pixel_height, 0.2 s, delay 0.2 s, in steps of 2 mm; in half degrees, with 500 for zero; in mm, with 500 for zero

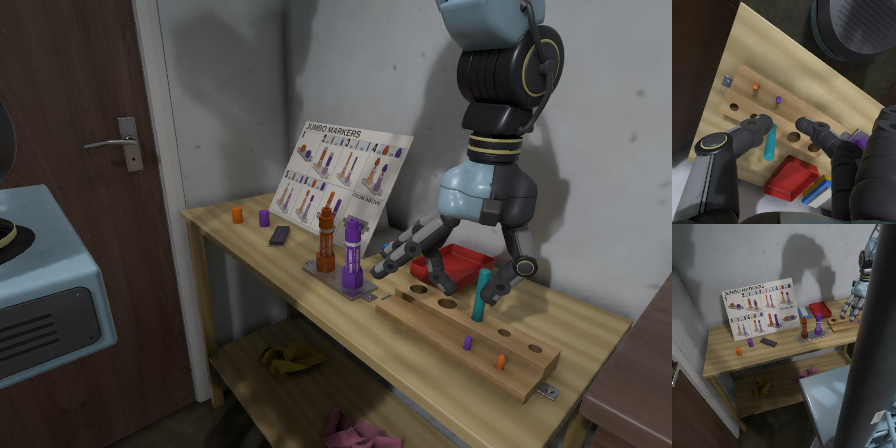R 189 261 446, -1 100 1, -93 -1 37, 30, tips 0 -28 176, 30 123 159, 0 26 178, -30 125 157. Camera 1179, 0 36 93, 100 -1 0

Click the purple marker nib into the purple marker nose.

R471313438499480499499t500500500i500503498m500499500r500499500
